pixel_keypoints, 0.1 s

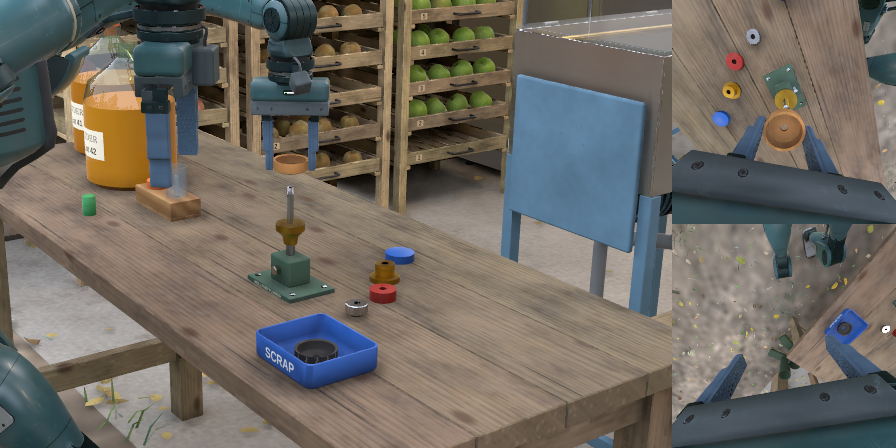R -161 -66 1125, -1 95 32, 9 -32 94, 110. L -66 -92 1640, -1 95 32, -100 -1 2, 51. Base. Camera 622, 1 -95 -32

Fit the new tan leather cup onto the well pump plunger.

R335223500 L453293494431413494476414494 B500500500
